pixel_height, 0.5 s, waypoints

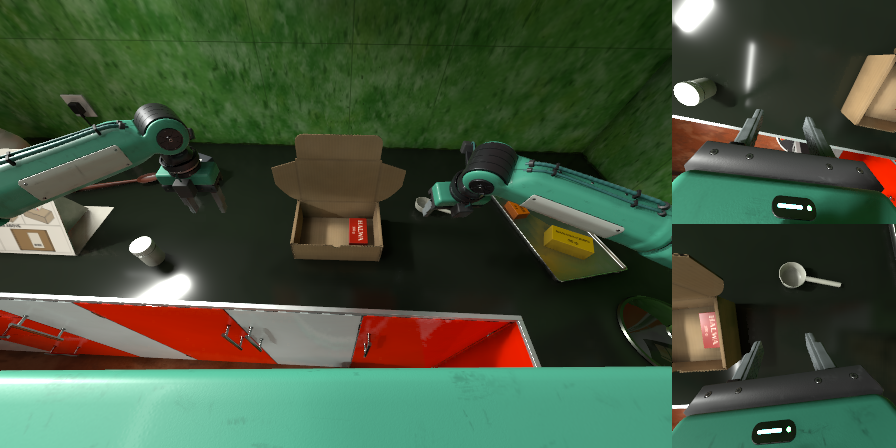R 266 490 424, -2 94 34, 100 0 5, 63. L -311 464 414, 0 100 0, 100 0 1, 60. Base. Head 0 52. Camera 653, 0 79 61, 100 0 0

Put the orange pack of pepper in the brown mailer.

R506195160491491499501 L208206189 B500500500
